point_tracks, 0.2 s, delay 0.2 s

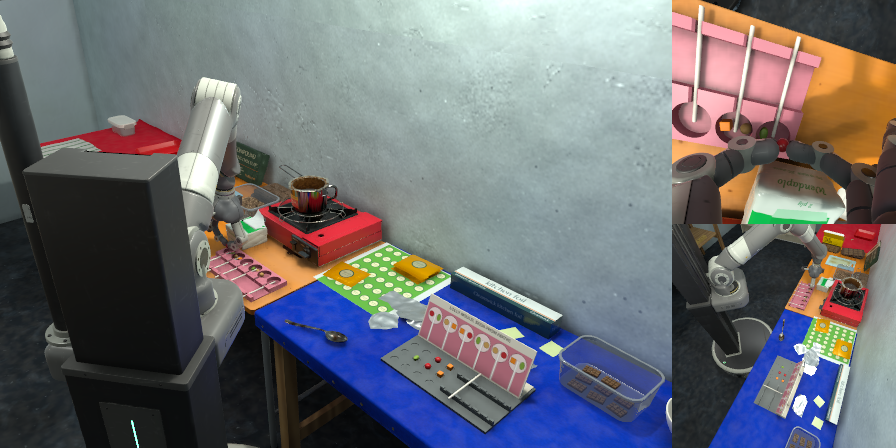R -341 67 1800, -5 87 50, -81 -33 49, 7, tips 0 -17 158, 30 117 164, 0 13 160, -30 114 166. Base. Camera 917, -1 -89 -46
0: (224.8, 210.7, 1.740)
1: (229.6, 245.7, 1.793)
2: (223.5, 242.7, 1.806)
3: (0.000, -0.017, 0.158)
4: (0.030, 0.117, 0.164)
5: (0.000, 0.013, 0.160)
6: (-0.030, 0.114, 0.166)
base: (0.000, 0.000, 0.000)

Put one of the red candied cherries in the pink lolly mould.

0: (225.1, 213.2, 1.744)
1: (229.5, 247.8, 1.798)
2: (224.0, 245.1, 1.810)
3: (0.000, -0.016, 0.157)
4: (0.030, 0.118, 0.163)
5: (0.000, 0.011, 0.159)
